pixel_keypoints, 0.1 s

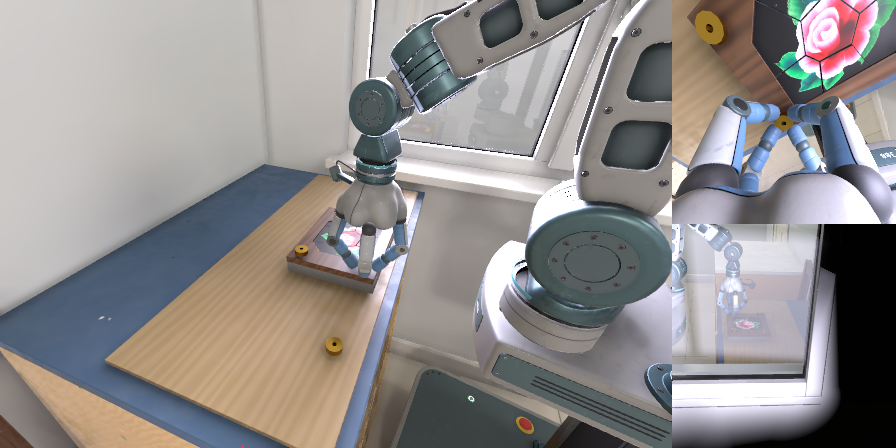R 52 67 537, -4 86 51, 99 11 -11, 22, tips 0 -21 155, 20 0 155, 0 20 155, -20 0 155. Base. Camera 393, 4 -86 -51

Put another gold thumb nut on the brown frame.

R535464501521553500535557502t500502500i494501497m501495498r506501498 B500500500
